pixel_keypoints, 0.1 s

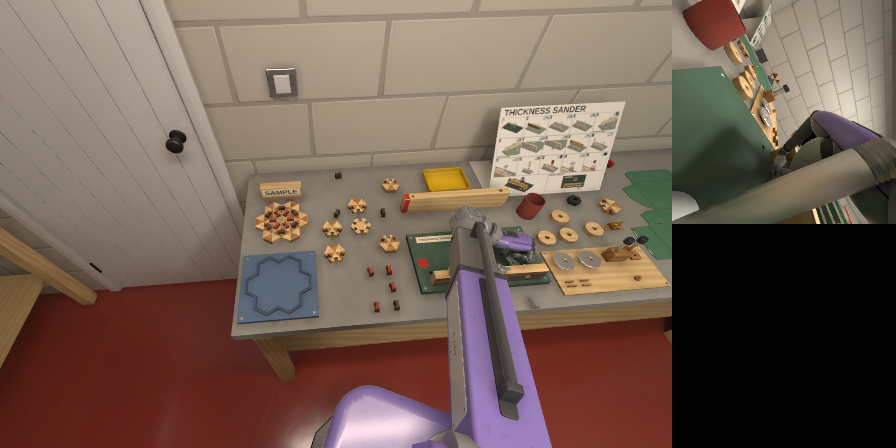R 541 111 901, 43 82 37, 89 -33 -31, 0, tips 15 34 121, 16 62 122, 7 33 72, -8 29 66, -17 31 57. Base. Camera 831, 0 -60 -80

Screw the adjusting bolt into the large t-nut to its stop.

R677504499680557500688554501t500499501i501500500m500499500r500499499l500500499 B500500500
